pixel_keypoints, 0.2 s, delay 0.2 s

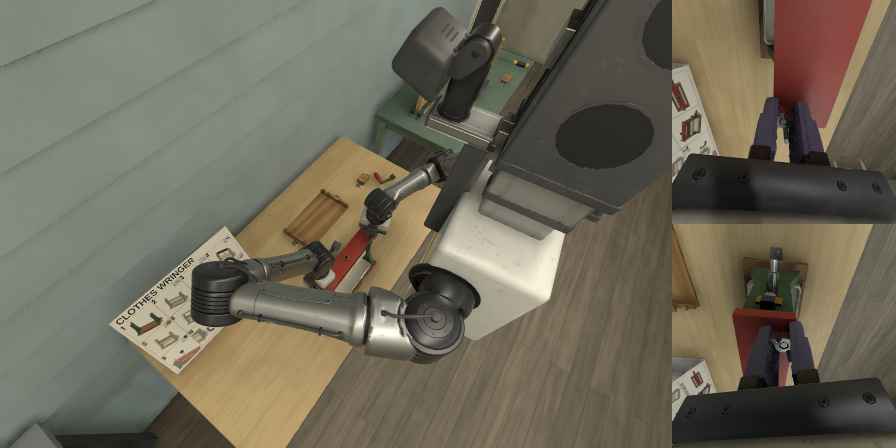R 127 29 1137, -4 53 85, 94 32 -15, 15. L -55 185 1031, -3 53 85, 73 59 -34, 15. Base. Camera 1203, 4 -53 -85

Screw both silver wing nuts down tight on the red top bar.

R540483500526506502544515498 L481562499489595494475575503 B500500500
